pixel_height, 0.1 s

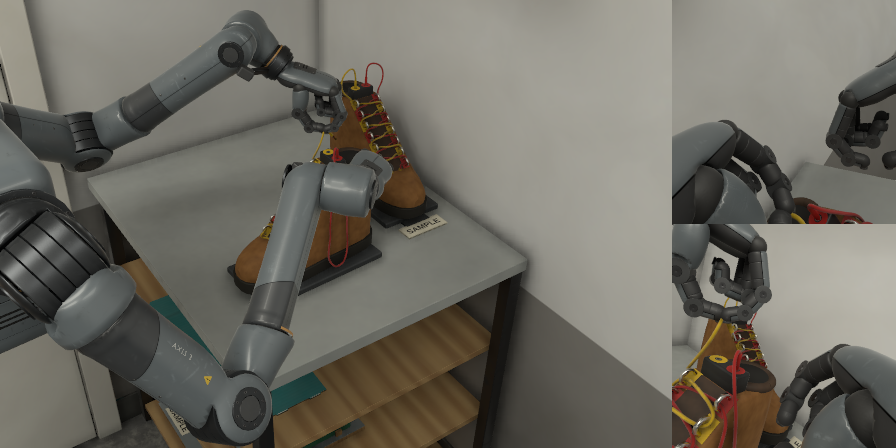R 35 744 1142, -15 85 50, 52 -37 77, 4, tips 17 32 107, 25 61 109, 6 44 75, -13 40 67. L -13 684 1239, 21 97 -15, -98 22 3, 0, tips 17 -39 107, 24 -49 109, 6 -45 63, -14 -43 56. Base. Camera 951, 0 58 81, 100 0 0

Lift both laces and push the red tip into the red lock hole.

R353189207t500499500i500500500m500500499r500500500 L325132266500500500501t504482488i499517485m500500500r500500500 B500500500
